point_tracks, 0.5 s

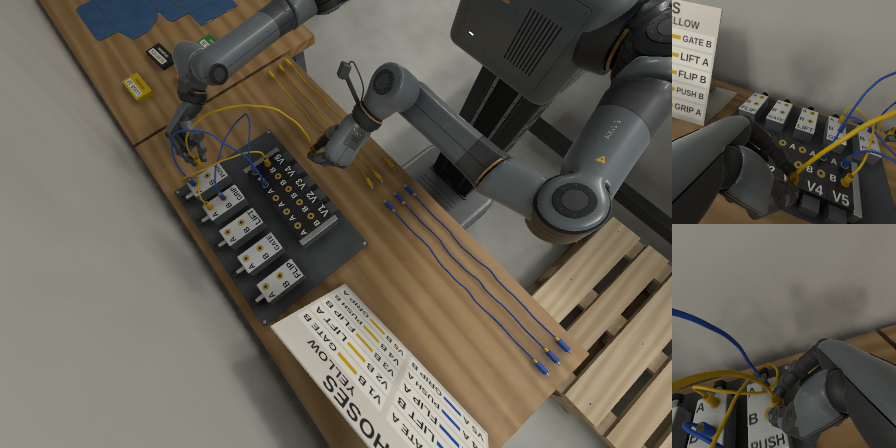R -351 -168 781, 34 83 44, -94 27 22, 0, tips 18 35 123, 25 58 125, 6 45 63, -14 43 56. L -45 -166 704, -57 -3 82, 28 -95 16, 0, tips 17 -35 123, 24 -57 125, 6 -45 63, -14 -43 56. Base. Camera 754, -5 -34 -94
0: (169.9, 110.2, 0.728)
1: (200.4, 155.9, 0.779)
2: (193.7, 158.3, 0.784)
3: (0.018, 0.035, 0.123)
4: (0.025, 0.058, 0.125)
5: (0.006, 0.045, 0.063)
6: (-0.014, 0.043, 0.056)
10: (346.5, 140.8, 0.605)
11: (316.6, 146.7, 0.706)
12: (314.0, 154.7, 0.703)
13: (0.017, -0.035, 0.123)
14: (0.024, -0.057, 0.125)
15: (0.006, -0.045, 0.063)
16: (-0.014, -0.043, 0.056)
base: (0.000, 0.000, 0.000)

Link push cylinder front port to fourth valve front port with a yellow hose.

0: (176.3, 119.8, 0.736)
1: (204.2, 165.3, 0.786)
2: (197.3, 167.5, 0.789)
3: (0.020, 0.045, 0.120)
4: (0.023, 0.049, 0.121)
5: (0.006, 0.045, 0.064)
10: (346.5, 141.0, 0.606)
11: (316.5, 146.8, 0.706)
12: (314.0, 154.8, 0.703)
13: (0.020, -0.044, 0.120)
14: (0.023, -0.048, 0.121)
16: (-0.013, -0.042, 0.057)
